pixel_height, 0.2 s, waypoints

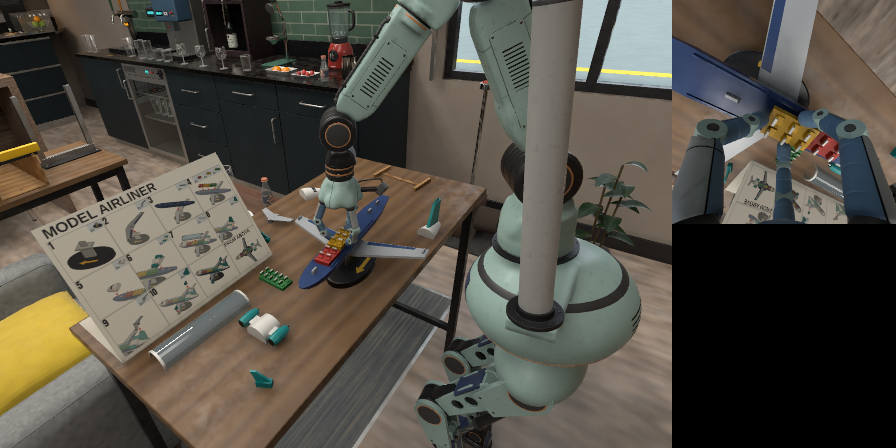R -13 510 749, -1 100 0, -49 0 -87, 39, tips 0 -28 146, 24 14 146, -23 13 146. Base. Camera 631, -3 54 84, 100 5 0

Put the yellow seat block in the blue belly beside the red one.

R341234118500500500485t500506498i489496496m510495497
